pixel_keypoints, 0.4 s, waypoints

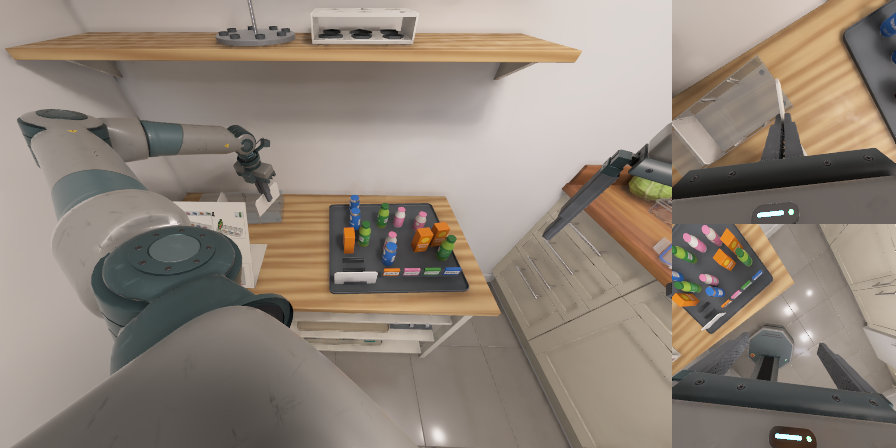R 389 46 318, 0 68 73, 71 52 -48, 128. L -268 -104 879, 7 56 83, 93 27 -26, 3. Base. Head 45 47. Camera 721, 0 -68 -73

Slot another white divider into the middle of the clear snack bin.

R866446500711506500846598500 L388419574401451571398451563 B500500500 E499500
